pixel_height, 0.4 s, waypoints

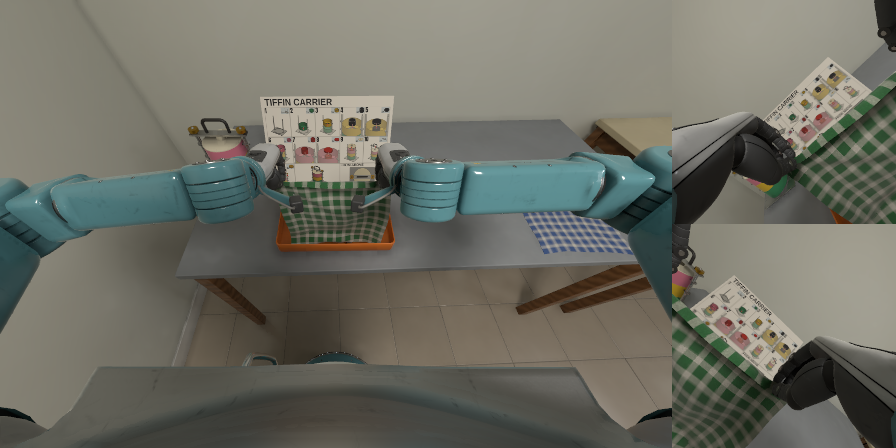R 101 349 359, 0 94 34, 0 -34 94, 0, tips 16 43 122, 21 57 125, 5 57 124. L -126 347 355, 0 94 34, 0 34 -94, 0, tips 18 -44 122, 23 -58 125, 5 -50 122. Base. Head 0 55. Camera 611, 0 82 57, 100 0 0

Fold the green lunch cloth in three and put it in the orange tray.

R378179242t503524488i498483493m500493497 L281179242500500500500t500477488i497520491m500504498 B500500500 E500500
